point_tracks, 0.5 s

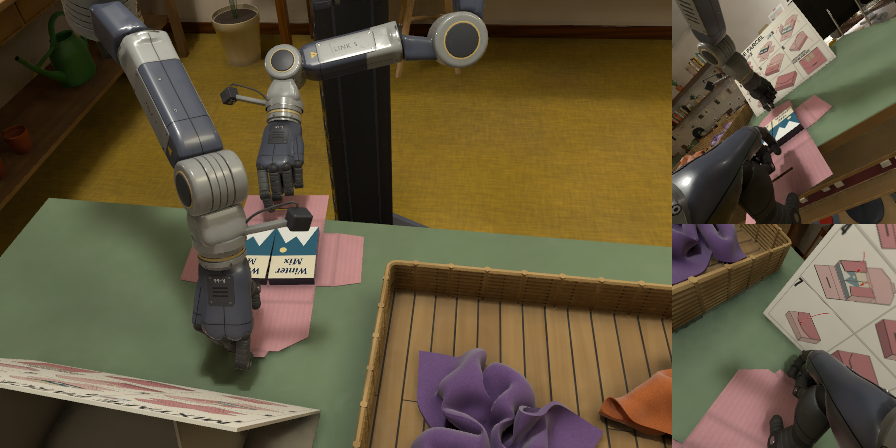R -115 148 784, 11 46 88, -6 89 -46, 38, tips 15 12 111, 15 86 113, 6 43 74, -10 40 66, -22 40 59. L -104 -37 985, 5 89 45, 11 -45 88, 38, tips 16 -10 112, 15 -82 113, 6 -44 74, -10 -40 66, -21 -39 60. Base. Camera 661, -8 -71 -70
0: (228.5, 299.6, 0.679)
1: (254.9, 309.1, 0.798)
2: (249.5, 349.5, 0.771)
3: (0.015, 0.012, 0.111)
4: (0.015, 0.086, 0.113)
5: (0.006, 0.043, 0.074)
6: (-0.010, 0.040, 0.066)
7: (-0.022, 0.040, 0.059)
10: (268.2, 136.1, 0.931)
11: (278.6, 195.2, 1.011)
12: (271.9, 209.1, 0.959)
13: (0.016, -0.010, 0.112)
14: (0.015, -0.082, 0.113)
15: (0.006, -0.044, 0.074)
16: (-0.010, -0.040, 0.066)
17: (-0.021, -0.039, 0.060)
base: (0.000, 0.000, 0.000)

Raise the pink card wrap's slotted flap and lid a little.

0: (229.5, 297.7, 0.682)
1: (254.9, 312.1, 0.798)
2: (251.0, 341.8, 0.779)
3: (0.015, 0.012, 0.112)
4: (0.016, 0.073, 0.111)
5: (0.006, 0.044, 0.074)
7: (-0.021, 0.040, 0.059)
10: (268.3, 136.5, 0.930)
11: (277.9, 197.6, 1.002)
12: (272.9, 207.9, 0.964)
13: (0.014, -0.014, 0.111)
